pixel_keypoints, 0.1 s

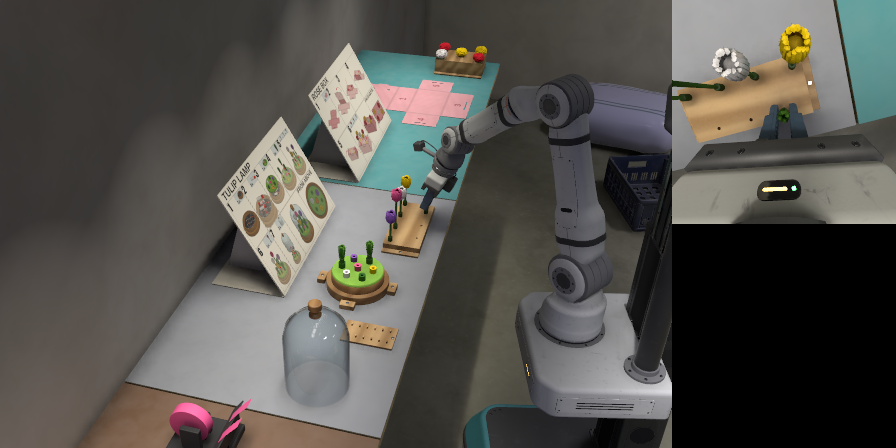R 246 -57 2146, -29 70 66, 46 -50 73, 14. Camera 1209, -1 -83 -56

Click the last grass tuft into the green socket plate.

R605409489586462491590455489
